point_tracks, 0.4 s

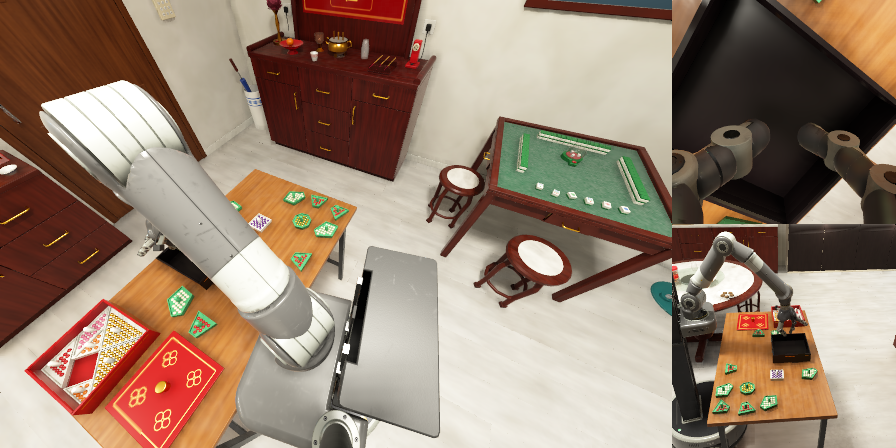R -531 78 795, -11 60 79, -99 2 -15, 21, tips 0 -23 176, 30 125 157, 0 21 178, -30 125 157. Base. Head -76 53. Camera 812, 0 -60 -80
0: (169.3, 224.9, 0.700)
1: (191.6, 244.8, 0.798)
2: (179.2, 245.2, 0.792)
3: (0.000, -0.023, 0.176)
4: (0.030, 0.125, 0.157)
5: (0.000, 0.021, 0.178)
6: (-0.030, 0.125, 0.157)
base: (0.000, 0.000, 0.000)
head: (-1.321, 0.929)

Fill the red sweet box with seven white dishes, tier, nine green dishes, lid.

0: (206.0, 204.5, 0.751)
1: (223.0, 225.5, 0.849)
2: (211.7, 225.7, 0.843)
4: (0.030, 0.124, 0.157)
6: (-0.030, 0.124, 0.157)
